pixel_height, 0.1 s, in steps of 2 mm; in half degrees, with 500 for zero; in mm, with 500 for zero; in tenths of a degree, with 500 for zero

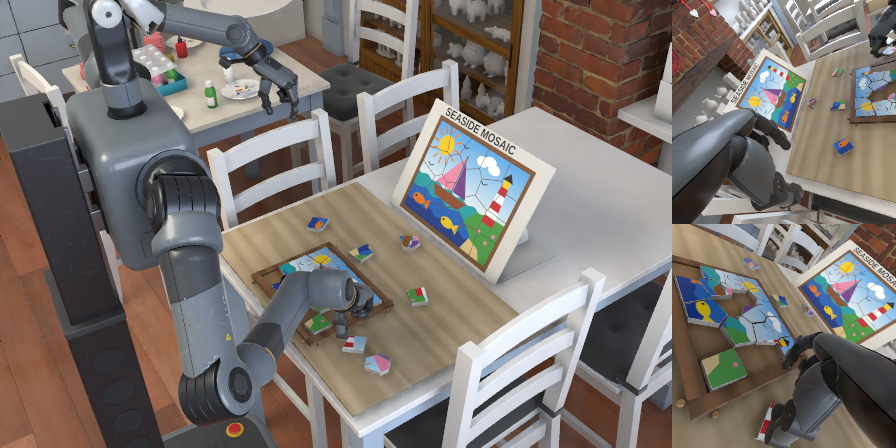R -30 1124 1171, 1 100 2, 41 -2 91, 29, tips 17 15 108, 27 77 109, 6 44 75, -13 40 66. L -184 885 1684, 0 100 0, -96 0 29, 30, tips 16 -15 124, 26 -78 125, 6 -44 75, -13 -40 66. Base. Camera 1903, -3 59 80, 100 6 0

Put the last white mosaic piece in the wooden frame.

R355333386500496500500t499500500i500500500m500500499r500500500 L281110509t500500500i500500500m500500500r500500500 B500500500
